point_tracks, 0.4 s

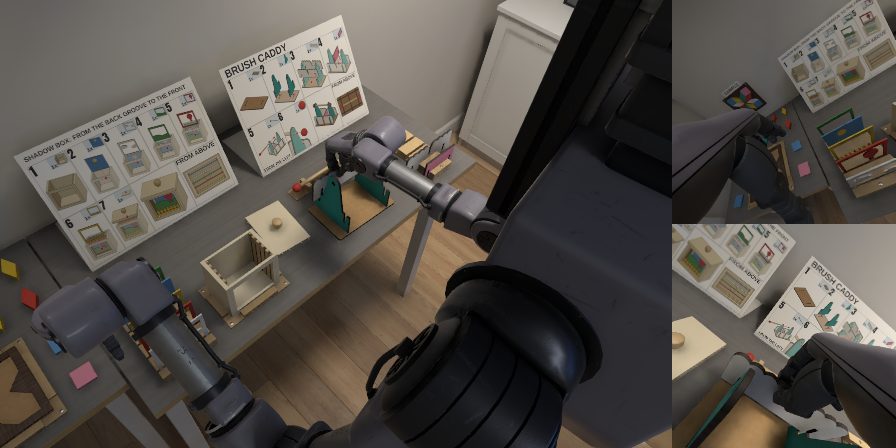R 2 -134 1242, -11 56 82, -67 -65 36, 0, tips 14 38 124, 21 52 126, 5 53 125, -12 43 56, -28 40 51. L -381 168 780, -5 61 79, 78 52 -36, 96, tips 15 12 123, 26 -105 124, 5 -106 125, -16 -106 122, -40 -102 103. Base. Camera 1828, 5 -61 -79
0: (341.3, 135.9, 1.143)
1: (338.3, 172.0, 1.238)
2: (333.0, 167.1, 1.245)
3: (0.014, 0.038, 0.124)
4: (0.021, 0.052, 0.126)
5: (0.005, 0.053, 0.125)
6: (-0.012, 0.043, 0.056)
7: (-0.028, 0.040, 0.051)
10: (64.3, 291.0, 0.685)
11: (116.1, 351.9, 0.759)
12: (71.8, 308.1, 0.800)
13: (0.015, 0.012, 0.123)
14: (0.026, -0.105, 0.124)
15: (0.005, -0.106, 0.125)
16: (-0.016, -0.106, 0.122)
17: (-0.040, -0.102, 0.103)
base: (0.000, 0.000, 0.000)

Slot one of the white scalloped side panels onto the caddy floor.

0: (340.6, 146.6, 1.169)
1: (337.7, 181.0, 1.265)
2: (332.5, 176.2, 1.272)
3: (0.018, 0.066, 0.110)
4: (0.020, 0.036, 0.119)
5: (0.005, 0.039, 0.118)
6: (-0.012, 0.043, 0.055)
7: (-0.027, 0.040, 0.051)
10: (64.3, 291.0, 0.685)
11: (116.2, 351.8, 0.759)
12: (71.8, 308.0, 0.800)
